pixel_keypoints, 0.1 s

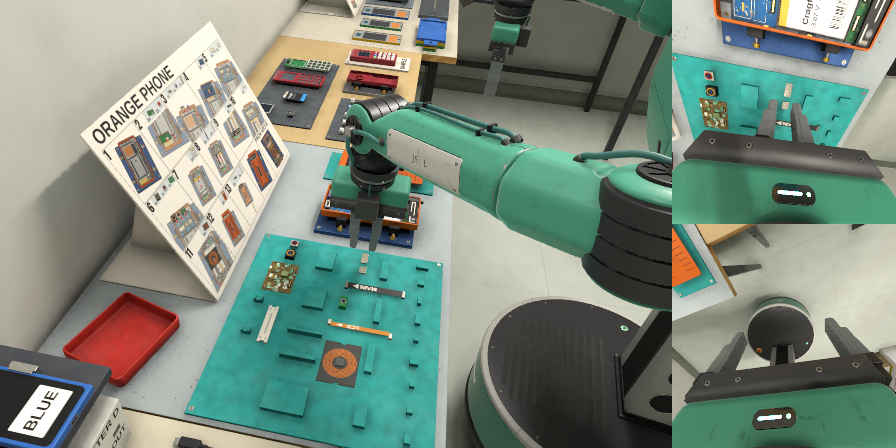R 328 -303 1087, -5 76 64, 34 -59 73, 110. L 44 26 830, -7 76 65, 98 17 -10, 20. Base. Camera 1406, 6 -76 -64

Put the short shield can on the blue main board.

R671194500 L535454497540547497515540497 B500500500
